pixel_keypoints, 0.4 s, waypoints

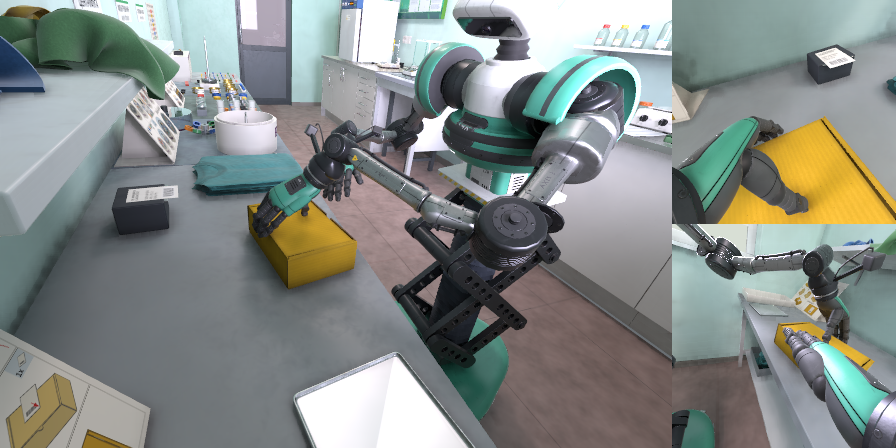R 52 -67 915, 25 96 11, -32 19 -93, 29, tips 56 104 75, 27 143 97, 5 153 102, -18 144 97, -39 120 88. L -125 -13 772, -20 61 76, 87 -24 43, 96, tips 16 10 123, 21 -106 124, 4 -106 126, -13 -107 122, -28 -104 102. Base. Camera 1244, 7 -86 -50

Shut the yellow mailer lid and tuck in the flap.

R507398500519461496516464505t500500501i500500500r499500500l500503496 L449435501468481501421499501t498498501i500499500m500500500r500501500l500500500 B500500500
